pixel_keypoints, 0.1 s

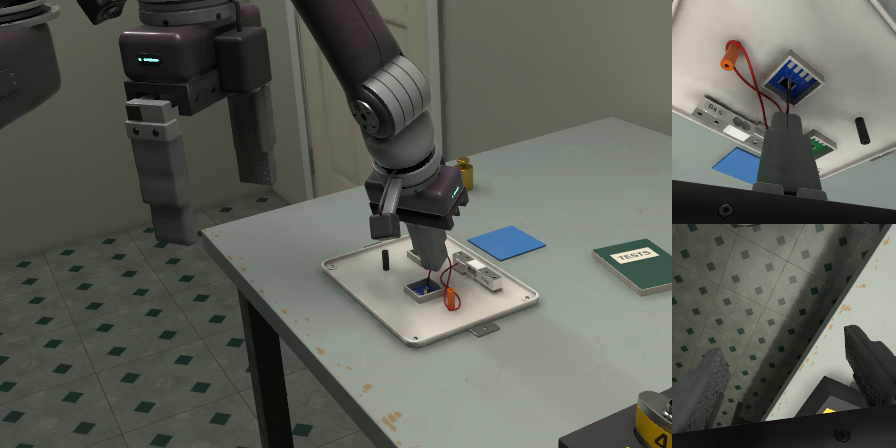R -82 -21 587, 8 90 42, 43 -41 80, 94. L 112 36 959, 27 71 65, -83 -17 53, 0. Camera 486, -9 -90 -42

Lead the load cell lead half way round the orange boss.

R356196500335504500424410500 L572437503587550503603554503
